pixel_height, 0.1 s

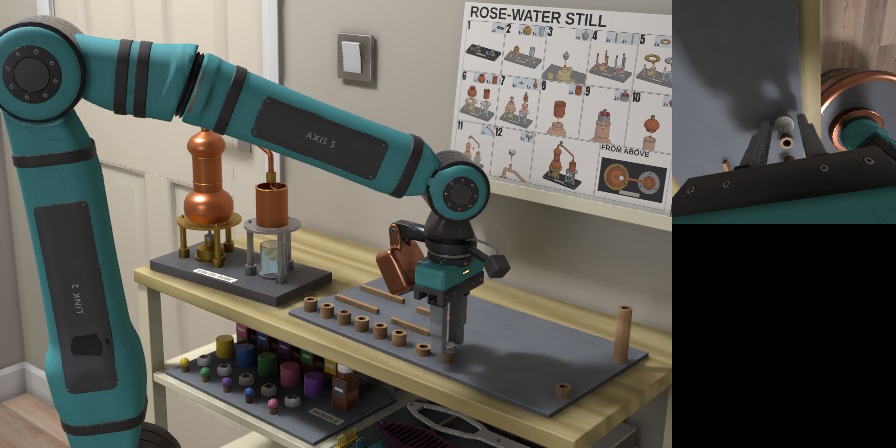R 158 556 1251, 0 100 -1, -61 -1 -79, 37. Camera 598, 0 29 96, 100 0 0

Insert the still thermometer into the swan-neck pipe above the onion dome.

R446341039
